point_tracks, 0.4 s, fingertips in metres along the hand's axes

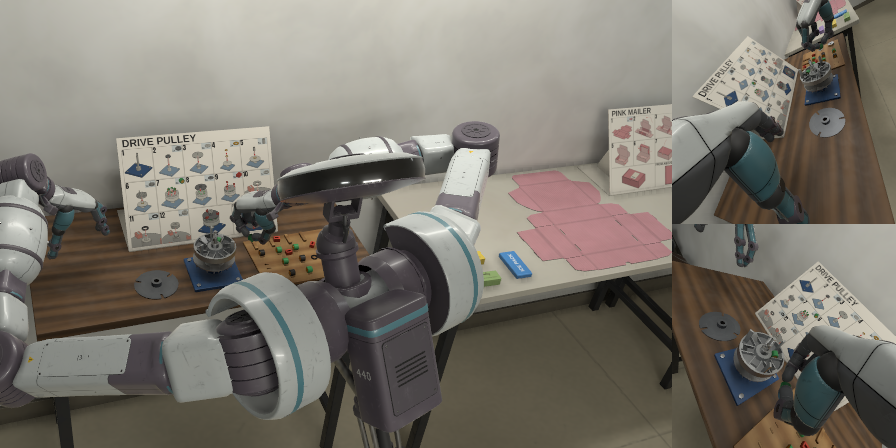R -217 34 1940, -13 76 64, -81 -45 38, 1, tips 24 42 133, 27 71 135, 9 56 79. L -614 37 1808, -14 80 58, -61 40 -69, 119, tips 22 14 152, 30 -129 154, 5 -130 155. Camera 1326, 13 -80 -59
0: (253.0, 199.6, 1.864)
1: (253.3, 238.1, 1.936)
2: (247.1, 234.3, 1.944)
3 thumb: (0.024, 0.042, 0.133)
4 index: (0.027, 0.071, 0.135)
5 middle: (0.009, 0.056, 0.079)
10: (74.6, 197.2, 1.738)
11: (52.6, 250.9, 1.761)
12: (101.6, 226.8, 1.856)
13 thumb: (0.022, 0.014, 0.152)
14 index: (0.030, -0.129, 0.154)
15 middle: (0.005, -0.130, 0.155)

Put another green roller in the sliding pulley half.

0: (231.7, 190.8, 1.853)
1: (234.0, 230.1, 1.924)
2: (231.1, 225.3, 1.937)
3 thumb: (0.025, 0.047, 0.131)
4 index: (0.028, 0.066, 0.133)
10: (74.5, 197.2, 1.738)
11: (52.7, 250.8, 1.761)
12: (101.5, 226.8, 1.856)
